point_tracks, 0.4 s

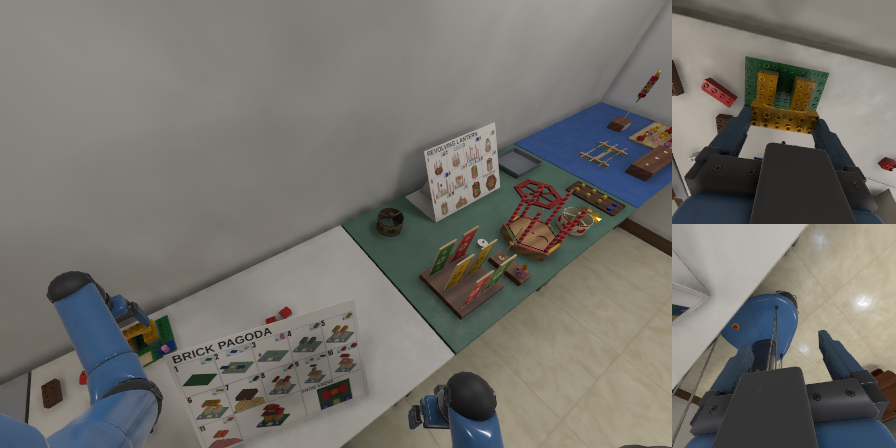R 221 438 649, 0 68 73, 100 2 -2, 94. L -572 291 800, 1 68 73, 83 -41 37, 88. Base. Camera 894, 0 -68 -73
0: (450.5, 409.1, 0.561)
1: (409.0, 419.8, 0.650)
2: (460.8, 421.6, 0.648)
10: (99.2, 309.4, 0.712)
11: (146.8, 319.1, 0.820)
12: (103.1, 340.9, 0.780)
base: (0.000, 0.000, 0.000)

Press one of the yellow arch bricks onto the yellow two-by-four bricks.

0: (450.5, 408.8, 0.562)
1: (409.0, 419.6, 0.651)
2: (460.8, 421.4, 0.648)
10: (101.0, 312.0, 0.720)
11: (145.9, 322.2, 0.826)
12: (106.5, 341.9, 0.789)
